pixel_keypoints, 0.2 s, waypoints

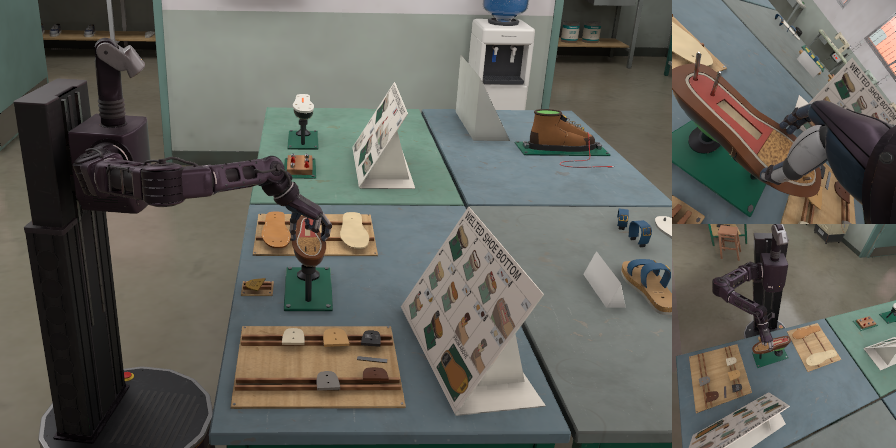R -67 29 1891, -2 91 41, 99 -3 10, 60, tips 13 3 105, 20 75 106, 5 76 105, -9 35 50, -18 34 46. Base. Camera 970, 2 -91 -41

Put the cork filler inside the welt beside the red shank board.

R472449500455517500490515500t499498500i500502500m500502500r500499503l500499502 B500500500
